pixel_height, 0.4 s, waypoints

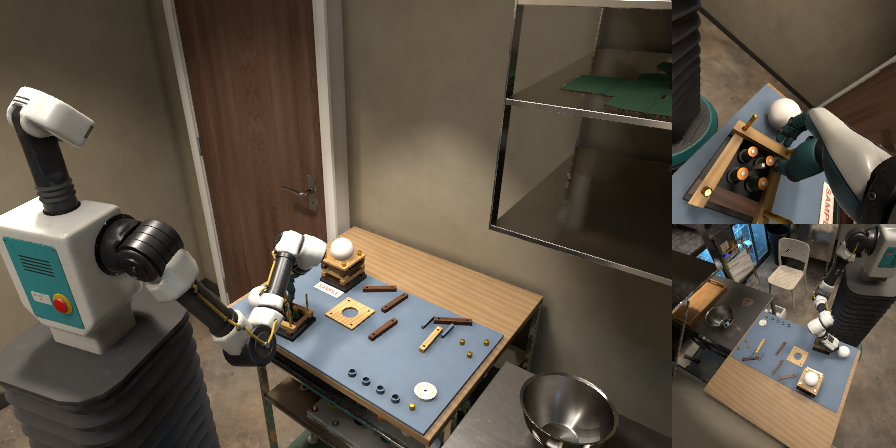R -197 914 1200, -2 100 -2, -81 0 58, 23, tips 15 28 125, 24 66 126, 7 65 125, -10 40 63, -22 40 57. Base. Camera 983, -2 48 87, 100 5 0

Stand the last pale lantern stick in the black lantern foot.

R283280137500503500499t500500500i500500499r500500502l500500501 B500500500
